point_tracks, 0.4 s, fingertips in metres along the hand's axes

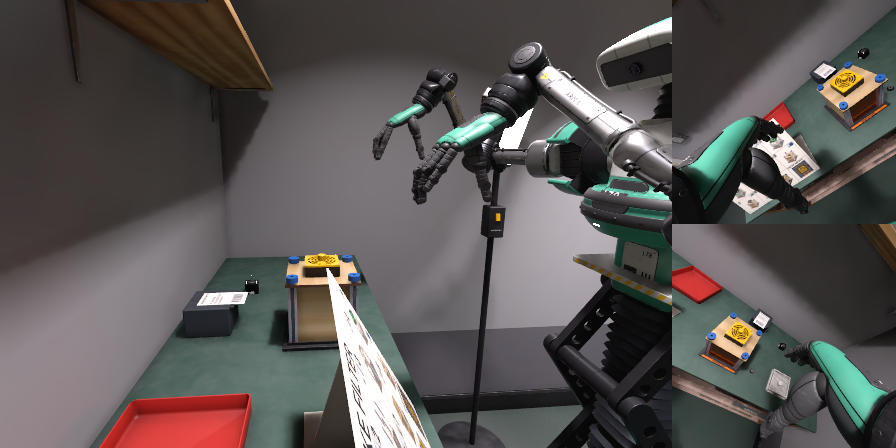R 171 -183 950, 0 98 21, -100 0 -3, 96, tips 15 -12 123, 21 106 124, 4 106 125, -13 107 122, -28 104 102. L 198 -48 601, 0 98 21, 100 -1 3, 96, tips 15 12 123, 21 -106 124, 4 -106 125, -13 -107 122, -28 -104 102. Base. Camera 450, 0 -98 -21
0: (400.9, 107.3, 0.925)
1: (420.6, 154.4, 0.951)
2: (377.4, 154.3, 0.948)
3 thumb: (0.015, -0.012, 0.123)
4 index: (0.021, 0.106, 0.124)
5 middle: (0.004, 0.106, 0.125)
6 ring: (-0.013, 0.107, 0.122)
7 little: (-0.028, 0.104, 0.102)
10: (457.4, 120.6, 0.576)
11: (486.1, 194.2, 0.603)
12: (418.1, 194.5, 0.599)
13 thumb: (0.015, 0.012, 0.123)
14 index: (0.021, -0.106, 0.124)
15 middle: (0.004, -0.106, 0.125)
16 ring: (-0.013, -0.107, 0.122)
17 little: (-0.028, -0.104, 0.102)
base: (0.000, 0.000, 0.000)

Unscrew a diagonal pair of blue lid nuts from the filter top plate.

0: (399.0, 108.2, 0.928)
1: (418.9, 155.0, 0.954)
2: (375.8, 155.0, 0.951)
10: (454.1, 121.3, 0.579)
11: (483.1, 194.4, 0.605)
12: (415.4, 194.9, 0.602)
base: (0.047, -0.029, 0.009)
